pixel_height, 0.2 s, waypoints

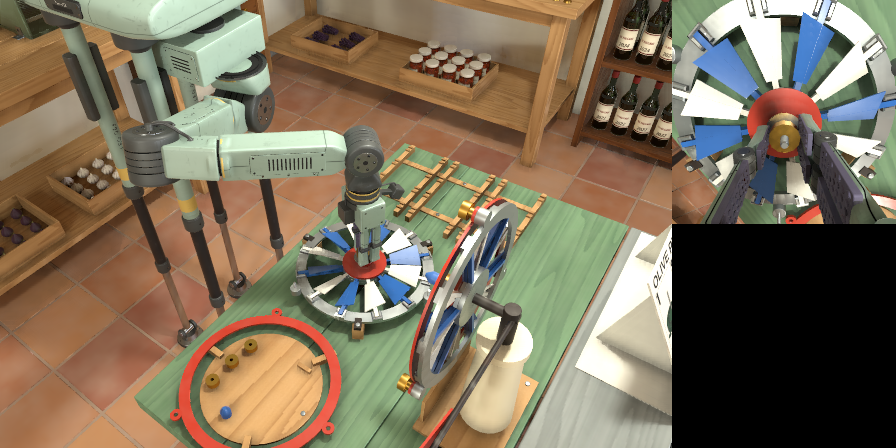R 17 823 785, 0 100 -1, 44 0 -90, 30. Base. Camera 907, -3 69 72, 100 5 0

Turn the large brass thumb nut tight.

R363248084500562499490 B500500500
